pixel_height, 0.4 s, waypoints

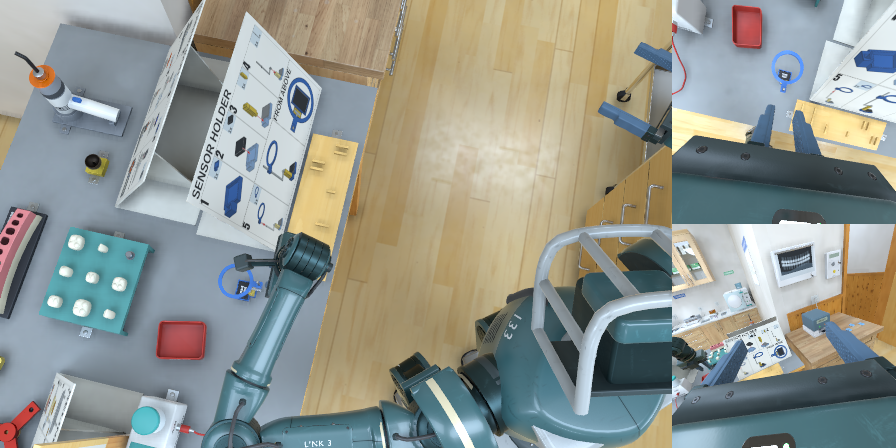R 433 862 481, -82 7 56, 56 0 83, 110. L -123 1150 242, -34 94 6, 19 1 98, 26. Base. Camera 1385, -1 96 28, 100 1 0

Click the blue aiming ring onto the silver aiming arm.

R625079523 L274274240500500500500 B500500500
